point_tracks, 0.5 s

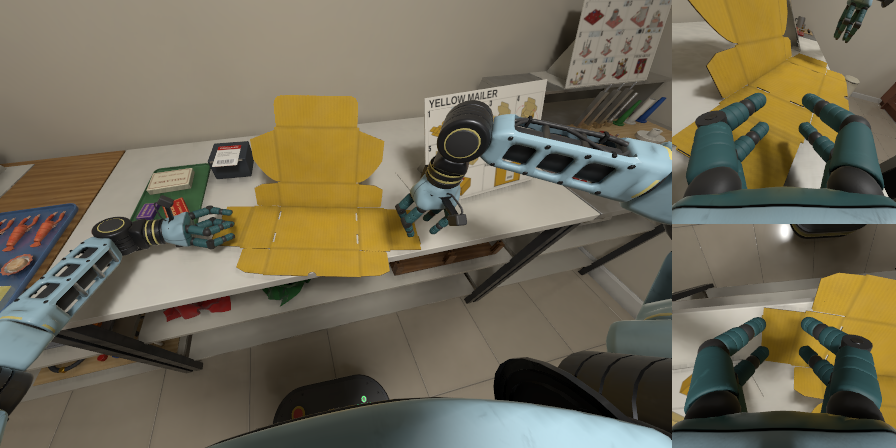R 187 0 501, 0 61 79, -99 11 -9, 36, tips 19 -26 131, 19 25 131, -19 26 131, -19 -26 131. L -278 1 575, 93 -12 35, 35 58 -74, 36, tips 18 26 131, 19 -26 131, -19 -26 131, -19 26 131. Base. Head -10 50. Camera 502, 0 -64 -77
0: (438.3, 182.9, 0.406)
1: (430.3, 221.8, 0.504)
2: (406.5, 224.5, 0.499)
3: (0.019, -0.026, 0.131)
4: (0.019, 0.025, 0.131)
5: (-0.019, 0.026, 0.131)
6: (-0.019, -0.026, 0.131)
10: (171.3, 229.6, 0.534)
11: (226.5, 230.2, 0.555)
12: (226.6, 217.4, 0.596)
13: (0.018, 0.026, 0.131)
14: (0.019, -0.026, 0.131)
15: (-0.019, -0.026, 0.131)
16: (-0.019, 0.026, 0.131)
base: (0.000, 0.000, 0.000)
head: (-0.182, 0.878)

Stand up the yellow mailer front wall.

0: (438.6, 183.1, 0.405)
1: (430.4, 221.9, 0.503)
2: (406.8, 224.7, 0.498)
4: (0.019, 0.026, 0.131)
10: (175.4, 212.9, 0.520)
11: (229.9, 234.0, 0.536)
12: (234.0, 201.9, 0.591)
13: (0.018, 0.048, 0.131)
14: (0.019, -0.048, 0.131)
15: (-0.019, -0.048, 0.131)
16: (-0.019, 0.048, 0.131)
